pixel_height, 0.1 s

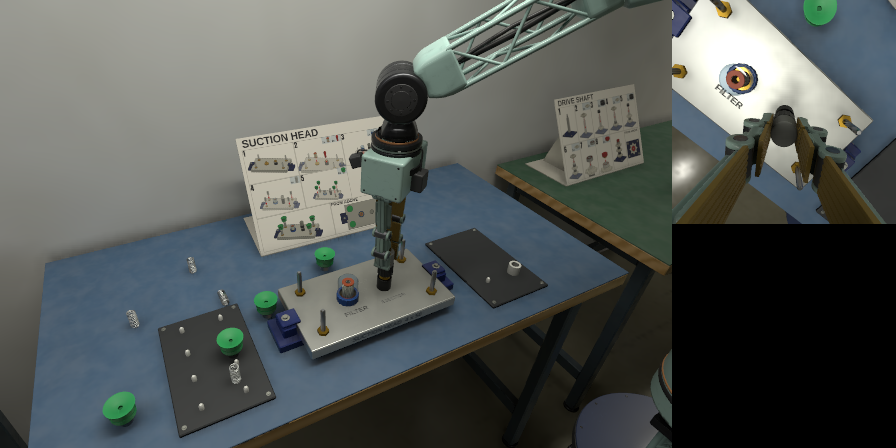R 111 567 710, 1 100 -1, 50 0 86, 30. Base. Camera 707, 0 57 82, 100 -1 0

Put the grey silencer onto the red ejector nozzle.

R386254136500500500491 B500500500
